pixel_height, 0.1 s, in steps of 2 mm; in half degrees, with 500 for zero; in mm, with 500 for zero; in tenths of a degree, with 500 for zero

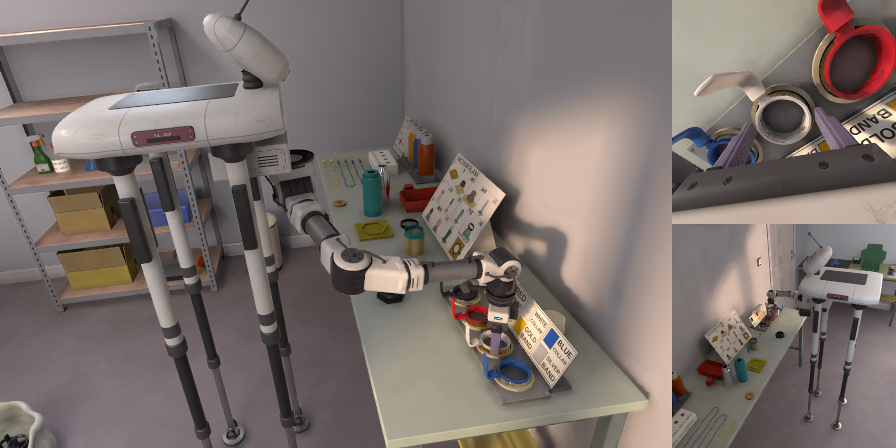R 350 828 897, 0 100 0, 34 0 94, 82. Base. Camera 1669, -4 46 89, 100 8 0

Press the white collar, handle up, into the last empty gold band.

R495329433496500494500
